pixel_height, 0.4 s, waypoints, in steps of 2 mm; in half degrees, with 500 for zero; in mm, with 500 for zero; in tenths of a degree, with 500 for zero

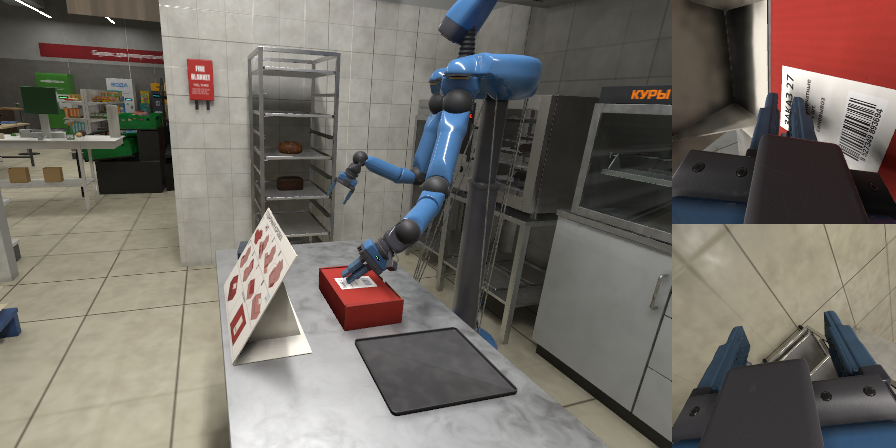R 23 454 1904, -47 88 3, -88 -47 7, 80. L 55 500 1078, -76 64 -6, 64 77 5, 14. Base. Camera 1398, 1 30 95, 100 -4 0

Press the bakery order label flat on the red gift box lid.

R336196472 L356255475500500500519 B500500500
